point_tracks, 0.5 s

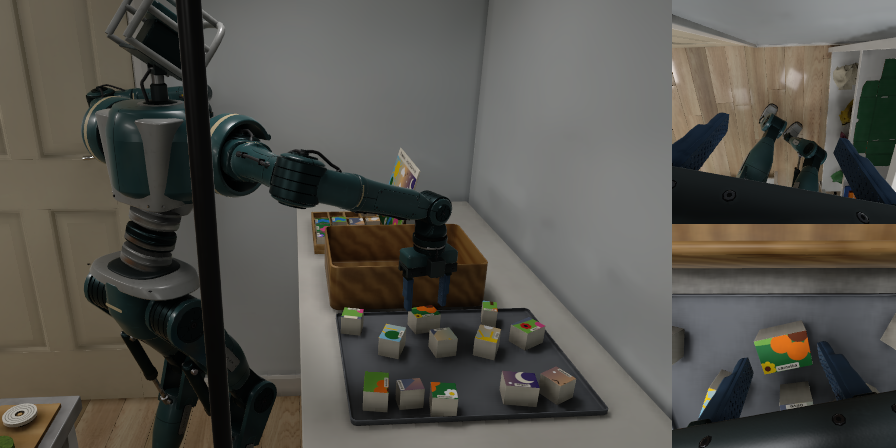R 188 164 1163, -1 94 35, 95 -10 28, 68. L -419 -206 1770, -1 94 35, 98 7 -17, 110. Base. Camera 630, 1 -94 -35
0: (428.0, 248.5, 1.121)
1: (405.0, 303.7, 1.151)
2: (442.9, 298.1, 1.175)
10: (201.7, 121.4, 1.728)
11: (223.7, 160.0, 1.759)
12: (185.5, 157.8, 1.781)
base: (0.000, 0.000, 0.000)

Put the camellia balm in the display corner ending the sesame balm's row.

0: (427.1, 259.3, 1.130)
1: (405.3, 313.6, 1.161)
2: (440.9, 308.2, 1.184)
10: (201.8, 121.4, 1.728)
11: (223.8, 160.0, 1.759)
12: (185.6, 157.8, 1.781)
